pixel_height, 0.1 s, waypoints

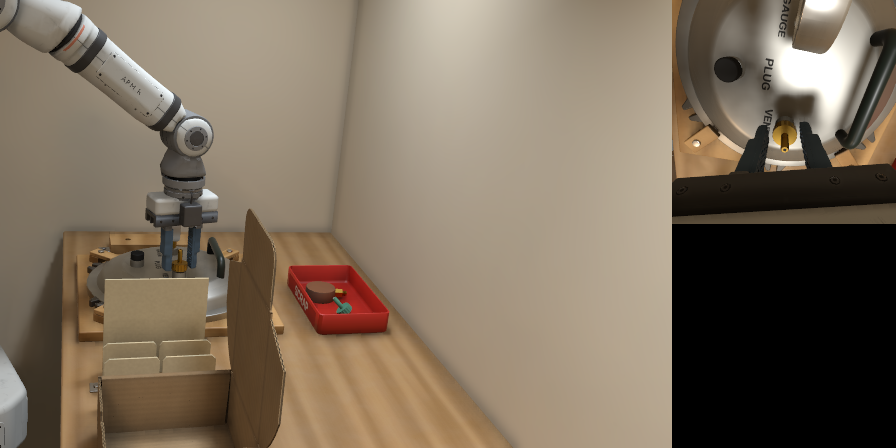R -210 524 1285, 0 100 -1, 84 1 55, 34. Camera 615, 4 31 95, 99 -11 0

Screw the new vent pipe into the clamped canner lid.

R178261091500420501500
